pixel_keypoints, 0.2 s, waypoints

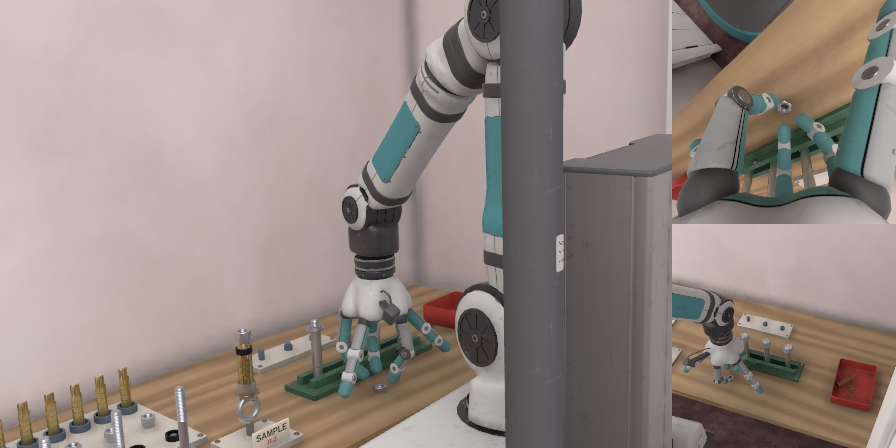R 66 220 1291, 6 98 20, -71 -10 69, 33, tips 0 -24 146, 113 -37 129, 14 20 147, -14 20 147, -112 -36 130. Camera 1337, -5 -98 -20

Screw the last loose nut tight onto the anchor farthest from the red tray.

R539605500555724501531713499t500500500i500500500m500500500r500500500l499500500
